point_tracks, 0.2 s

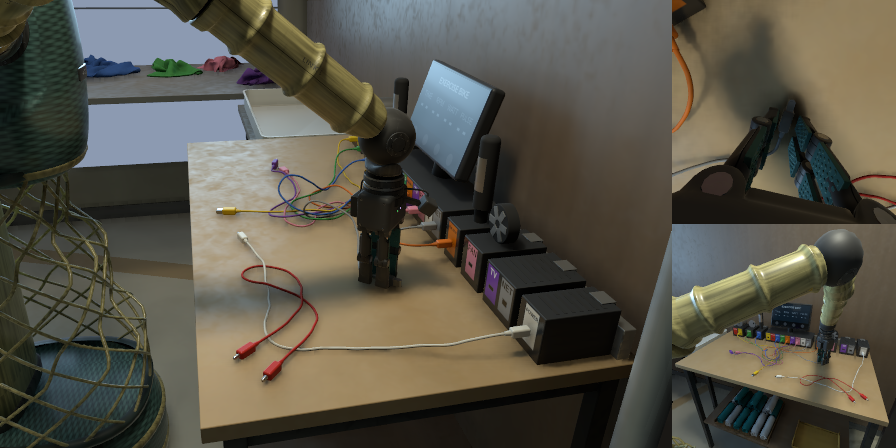R 70 77 1007, -2 90 43, -45 37 -81, 24. Base. Camera 523, 2 -90 -43
0: (381.4, 203.1, 0.956)
1: (382.4, 263.5, 1.025)
2: (372.0, 275.1, 0.989)
base: (0.000, 0.000, 0.000)

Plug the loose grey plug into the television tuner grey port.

0: (381.7, 204.0, 0.956)
1: (380.1, 267.4, 1.016)
2: (374.9, 273.1, 0.998)
